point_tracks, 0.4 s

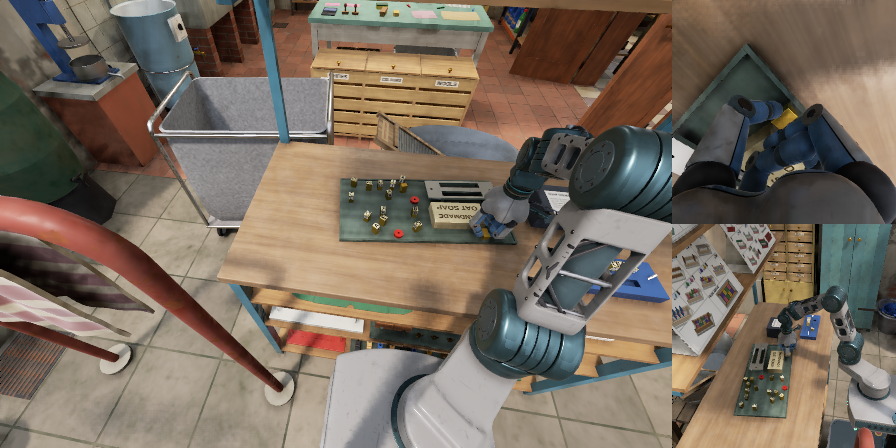R 423 22 772, 0 61 79, -100 4 -3, 14, tips 0 -16 158, -18 0 123, 0 17 158, 22 0 95. Base. Camera 651, 0 -61 -79
0: (506.5, 201.9, 0.677)
1: (491.2, 230.4, 0.773)
2: (479.5, 230.9, 0.771)
3: (0.000, -0.016, 0.158)
4: (-0.018, 0.000, 0.123)
5: (0.000, 0.017, 0.158)
6: (0.022, 0.000, 0.095)
base: (0.000, 0.000, 0.000)

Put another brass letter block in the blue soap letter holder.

0: (512.2, 195.9, 0.656)
1: (493.4, 226.1, 0.751)
2: (486.1, 226.4, 0.751)
3: (0.000, -0.011, 0.155)
4: (-0.025, 0.000, 0.110)
5: (0.000, 0.008, 0.154)
6: (0.023, 0.000, 0.098)
